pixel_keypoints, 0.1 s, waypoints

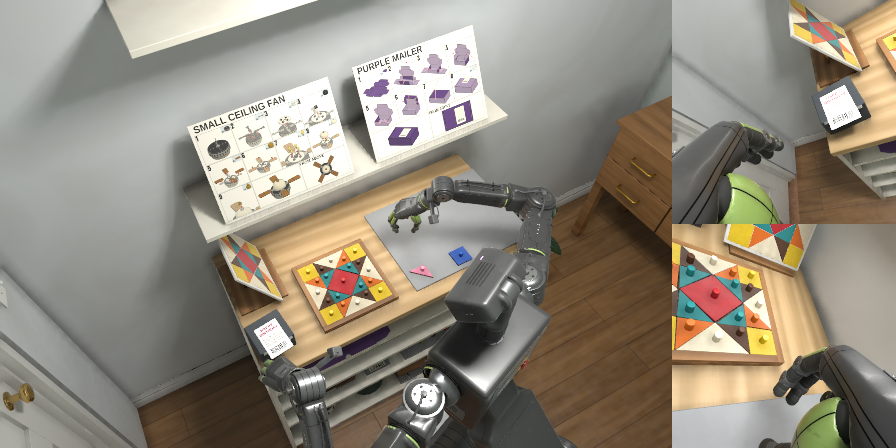R 231 16 1803, 6 62 78, -98 -10 15, 40, tips 15 19 125, 24 74 125, 6 75 126, -10 40 66, -21 39 59. L -112 391 1324, 6 61 79, 72 52 -46, 96, tips 15 12 123, 21 -106 124, 4 -106 125, -13 -107 122, -28 -104 102. Base. Camera 2400, -5 -62 -79

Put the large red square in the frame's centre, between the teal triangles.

done
